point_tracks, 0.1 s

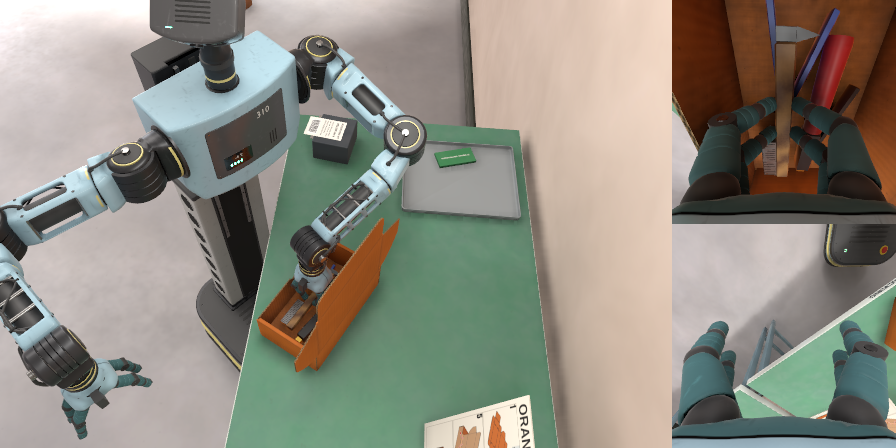R -413 320 971, 0 57 82, 73 -57 39, 112, tips 19 -66 131, 19 66 131, -19 66 131, -19 -66 131. L -52 172 1312, 1 57 82, 83 45 -32, 12, tips 19 14 131, 19 -14 131, -19 -15 131, -19 14 130. Base. Camera 1220, 0 -57 -82
0: (82.7, 376.7, 0.872)
1: (75.5, 424.2, 0.945)
2: (139.9, 374.0, 0.997)
3: (0.019, -0.066, 0.131)
4: (0.019, 0.066, 0.131)
5: (-0.019, 0.066, 0.131)
6: (-0.019, -0.066, 0.131)
10: (311.7, 268.5, 1.213)
11: (319.3, 295.9, 1.307)
12: (308.5, 289.5, 1.317)
13: (0.019, 0.014, 0.131)
14: (0.019, -0.014, 0.131)
15: (-0.019, -0.015, 0.131)
16: (-0.019, 0.014, 0.130)
base: (0.000, 0.000, 0.000)

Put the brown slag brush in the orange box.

0: (82.7, 376.6, 0.872)
1: (75.5, 424.0, 0.946)
2: (139.9, 373.9, 0.997)
3: (0.019, -0.065, 0.131)
10: (311.7, 269.4, 1.219)
11: (319.4, 296.9, 1.312)
12: (308.3, 290.3, 1.322)
13: (0.019, 0.016, 0.131)
14: (0.019, -0.016, 0.131)
15: (-0.019, -0.017, 0.131)
16: (-0.019, 0.016, 0.131)
